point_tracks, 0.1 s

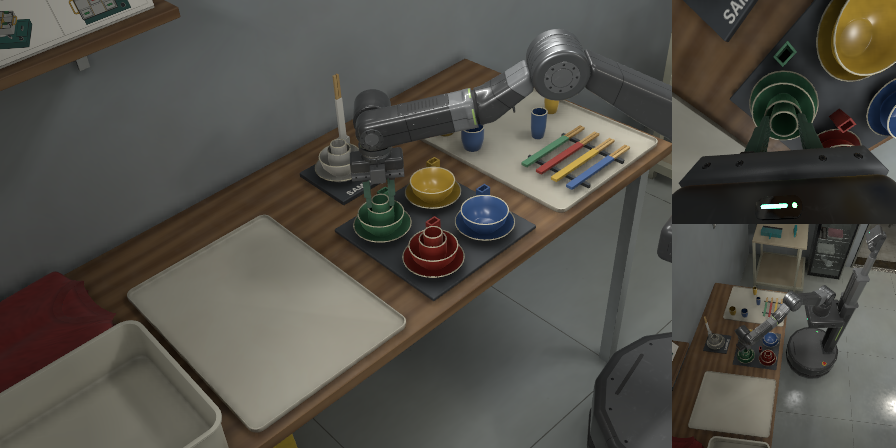R 97 -53 1716, 11 77 63, 99 -9 -6, 38. Base. Camera 1155, -11 -77 -63
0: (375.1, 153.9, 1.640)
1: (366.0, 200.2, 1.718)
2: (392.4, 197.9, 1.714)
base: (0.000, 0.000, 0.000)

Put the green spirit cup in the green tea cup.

0: (374.9, 154.1, 1.640)
1: (362.9, 200.6, 1.718)
2: (395.2, 197.8, 1.714)
